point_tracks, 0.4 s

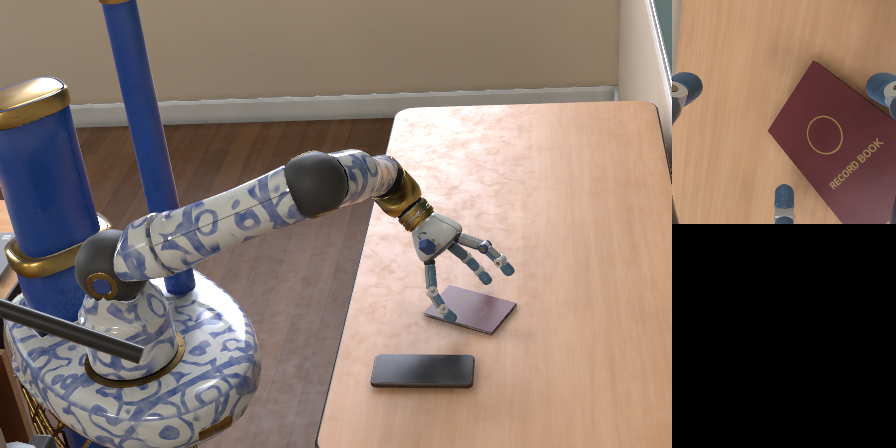R 245 107 1901, 66 75 -3, -50 47 73, 127, tips 0 -72 147, 62 36 146, -62 36 146. Camera 1147, -11 -85 -51
0: (432.3, 233.3, 1.904)
1: (505.8, 267.2, 1.847)
2: (454.4, 304.2, 1.955)
3: (0.000, -0.072, 0.147)
4: (0.062, 0.036, 0.146)
5: (-0.062, 0.036, 0.146)

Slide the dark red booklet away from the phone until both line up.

0: (432.2, 234.7, 1.904)
1: (505.8, 268.4, 1.847)
2: (454.6, 305.4, 1.955)
3: (0.000, -0.071, 0.147)
4: (0.063, 0.037, 0.147)
5: (-0.062, 0.037, 0.146)
